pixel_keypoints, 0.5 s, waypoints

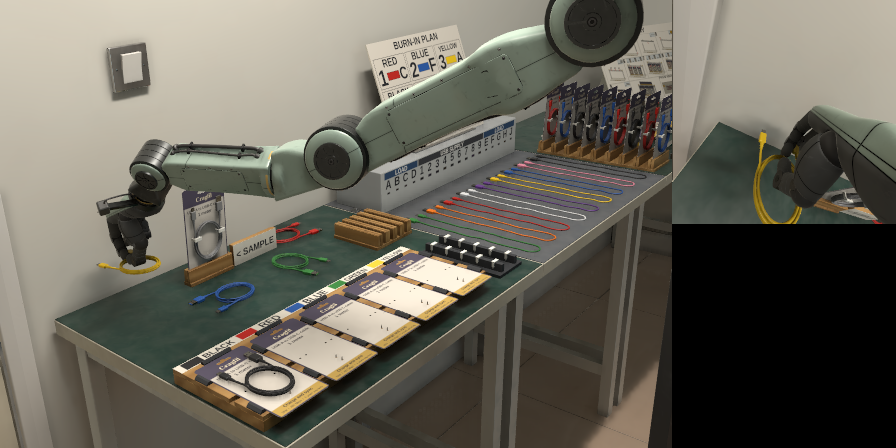R -395 74 1495, 1 91 41, -60 -32 73, 0, tips 22 44 128, 25 66 130, 8 54 76, -13 52 67. Base. Camera 679, -4 -93 -37

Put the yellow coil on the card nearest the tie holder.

R328449479349542462342540466t502509496i501491494m500500500r500500500 B500500500
